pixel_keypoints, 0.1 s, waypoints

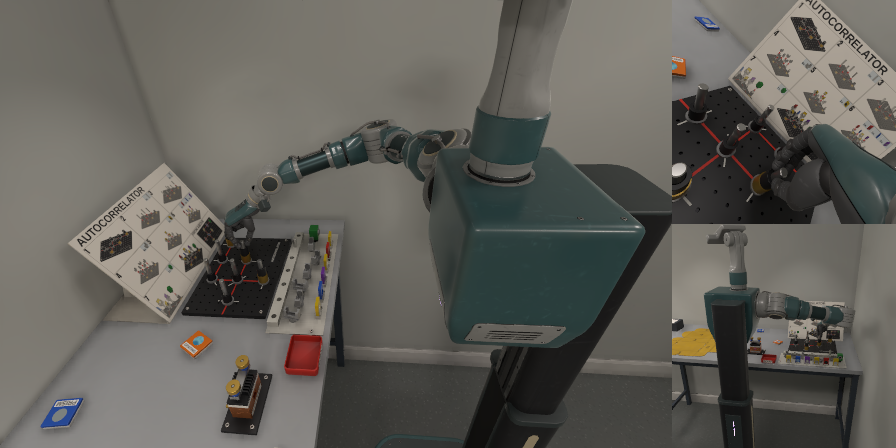R -282 56 1021, 0 84 55, -99 9 -14, 7, tips 14 34 124, 24 56 125, 6 56 125, -10 44 56, -22 42 51. Base. Camera 698, -5 -82 -57

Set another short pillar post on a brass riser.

R399472495412522497400525495t500499500i500503500m500504500r500500500l500500500 B500500500
